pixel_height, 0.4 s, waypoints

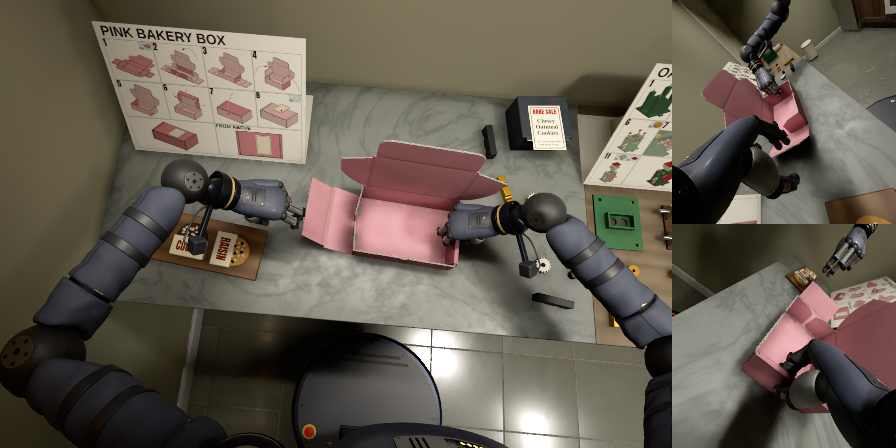R 276 901 208, 0 100 0, -100 0 9, 4, tips 15 36 125, 23 56 125, 6 55 125, -10 43 56, -22 42 51. L -105 808 223, 14 99 0, -99 14 2, 44, tips 15 -17 124, 24 -76 126, 6 -77 125, -10 -40 66, -22 -39 59. Base. Camera 947, 1 97 26, 100 -1 0

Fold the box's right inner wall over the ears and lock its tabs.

R453239047500500500496t502519493i499491496m499491495r500500500l500500500 L278221139500500500501t500500500i500500500m500500500r500500500l500500500 B500500500
